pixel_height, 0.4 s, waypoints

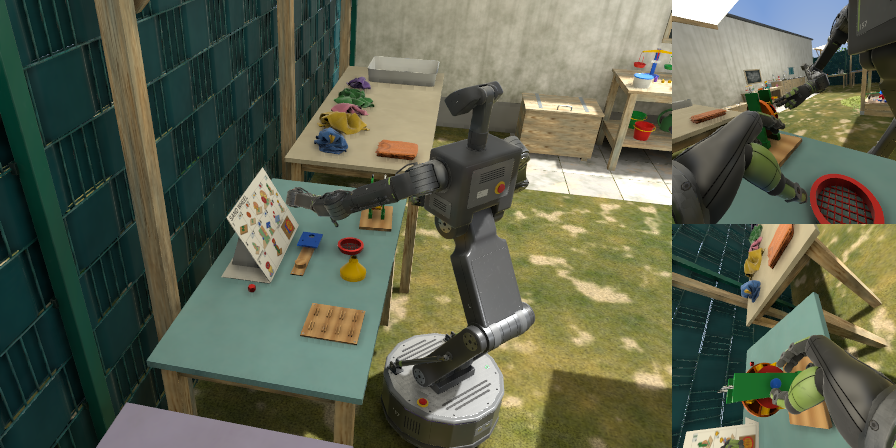R 318 1136 2149, -99 0 12, 10 50 86, 33, tips 15 23 124, 24 71 126, 7 71 125, -10 40 66, -22 39 59. L 63 1168 2003, 68 72 -15, -64 47 -60, 96, tips 15 10 123, 23 -103 125, 6 -104 125, -10 -41 66, -21 -39 60. Base. Camera 1282, 1 52 86, 100 -2 0

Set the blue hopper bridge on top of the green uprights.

R403191146500500499501t500500500i500500500m500500500r500500500l500500500 L339225091525533532500t500500500m500500500l501501500 B500500500
